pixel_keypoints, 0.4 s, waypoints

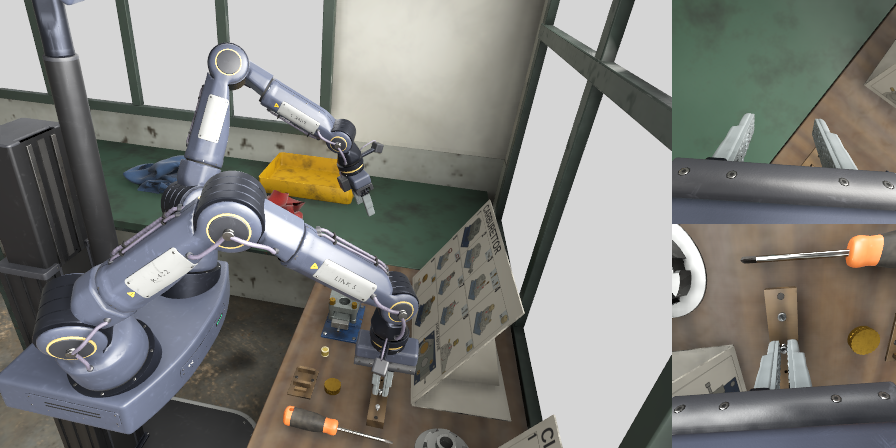R 87 317 898, -6 86 50, -98 -14 13, 8. L 80 -53 1295, 30 75 59, 37 48 -79, 63. Base. Camera 757, 5 -86 -50

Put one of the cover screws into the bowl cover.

R551648488549720489539717488 L516418500534480500521461500 B500501500
